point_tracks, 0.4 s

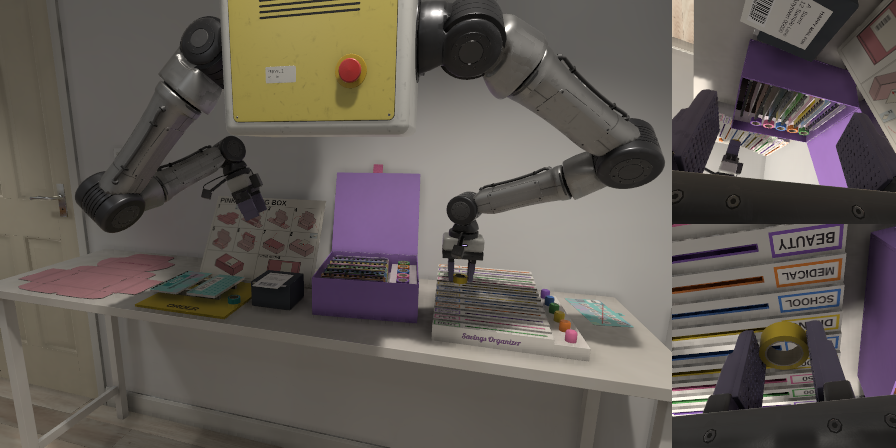R 315 128 992, 1 96 27, -97 -5 22, 35. L -223 -36 1080, 39 91 17, 3 -20 98, 94. Base. Camera 1253, 0 -98 -20
0: (462.8, 228.1, 0.960)
1: (470.8, 274.4, 0.986)
2: (448.1, 272.8, 0.998)
10: (235.7, 169.7, 1.059)
11: (258.8, 206.9, 1.135)
12: (249.4, 213.7, 1.024)
base: (0.000, 0.000, 0.000)

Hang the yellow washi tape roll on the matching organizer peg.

0: (508.7, 234.7, 0.939)
1: (514.3, 281.8, 0.964)
2: (493.1, 280.0, 0.976)
10: (235.7, 169.7, 1.059)
11: (258.9, 206.9, 1.135)
12: (249.4, 213.7, 1.024)
